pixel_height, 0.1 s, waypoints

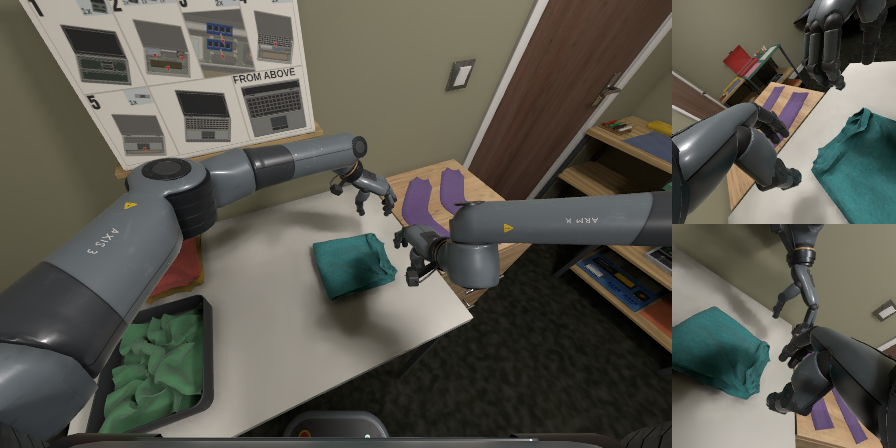R 172 513 347, -4 98 17, -20 -17 97, 52, tips 17 13 123, 27 80 124, 6 81 125, -16 81 121. L 110 517 506, 8 100 1, -100 8 -3, 52, tips 17 -12 124, 27 -81 125, 6 -81 124, -16 -81 121. Base. Head 0 49. Camera 640, 0 75 66, 100 0 0

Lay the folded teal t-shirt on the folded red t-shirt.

R404255125499516500499t500500500i500500500m500499500r500500500 L373210122500502500501t500500500i500500500m500501500r500500500 B500500499 E503500
